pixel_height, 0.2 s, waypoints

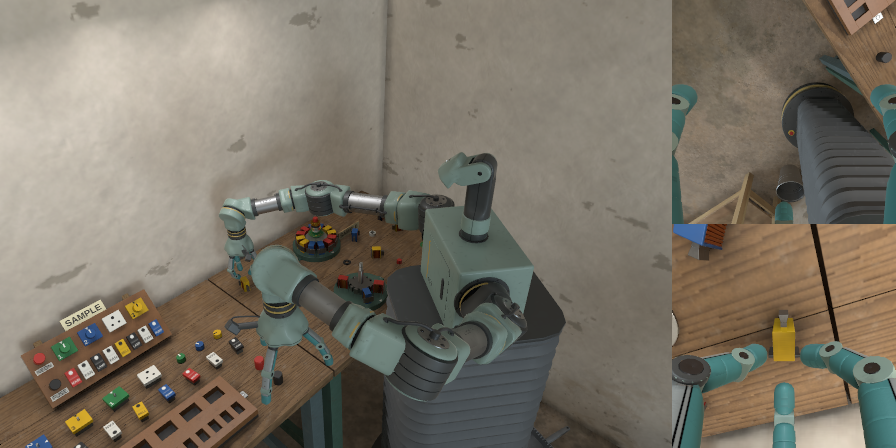R -339 1086 1369, 0 100 0, -100 0 2, 32, tips 0 -24 146, 21 12 146, -21 12 146. L -113 779 688, 0 100 0, -61 0 79, 142, tips 0 82 147, 71 -41 147, -71 -41 147. Base. Camera 1159, -1 55 84, 100 2 0

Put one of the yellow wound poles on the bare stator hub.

R243276050500500500496t500502500i499499500m501500500 L286364380 B500500500
